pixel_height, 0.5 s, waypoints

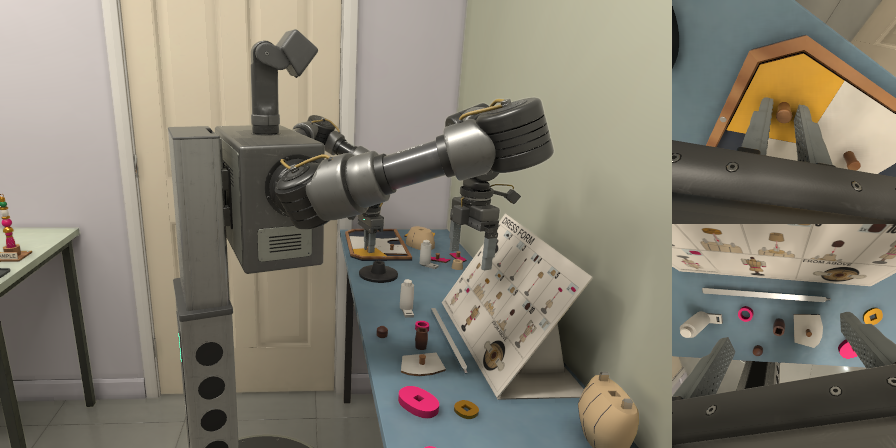R 305 392 1034, 0 100 0, 36 0 -93, 110. L 127 599 1631, 0 100 0, -37 0 93, 24. Base. Camera 627, 1 30 95, 100 -2 0

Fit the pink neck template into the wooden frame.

L369242046501501499512 B500500500
